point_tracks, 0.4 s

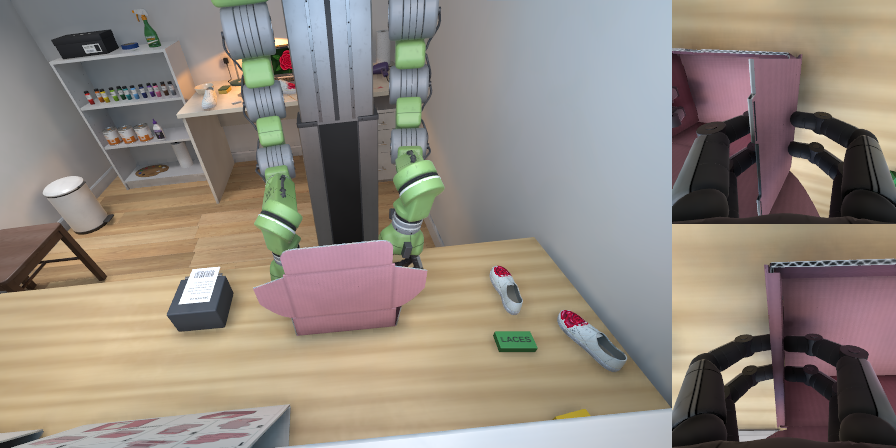R -92 187 791, 9 76 64, 99 -10 -1, 5, tips 19 -15 131, 18 6 128, -18 6 128, -18 -15 132. L 129 120 755, -10 78 62, 99 3 12, 5, tips 18 13 130, 18 -8 129, -18 -8 129, -18 12 129. Base. Camera 683, -9 -76 -64
0: (289.4, 265.3, 0.714)
1: (293.0, 298.7, 0.791)
2: (302.9, 297.7, 0.791)
3: (0.019, -0.015, 0.131)
4: (0.018, 0.006, 0.128)
5: (-0.018, 0.006, 0.128)
6: (-0.018, -0.015, 0.132)
10: (401.1, 235.6, 0.680)
11: (394.5, 273.7, 0.757)
12: (384.3, 273.5, 0.753)
13: (0.018, 0.013, 0.130)
14: (0.018, -0.008, 0.129)
15: (-0.018, -0.008, 0.129)
16: (-0.018, 0.012, 0.129)
base: (0.000, 0.000, 0.000)

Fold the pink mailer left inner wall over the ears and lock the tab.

0: (290.7, 266.2, 0.716)
1: (295.2, 299.1, 0.793)
2: (303.2, 298.3, 0.793)
3: (0.019, 0.001, 0.120)
4: (0.018, -0.011, 0.116)
5: (-0.018, -0.011, 0.116)
6: (-0.018, 0.011, 0.115)
10: (435.5, 220.2, 0.658)
11: (417.9, 260.7, 0.733)
12: (408.5, 259.6, 0.728)
13: (0.018, 0.012, 0.130)
14: (0.018, -0.008, 0.130)
15: (-0.018, -0.008, 0.130)
16: (-0.018, 0.012, 0.130)
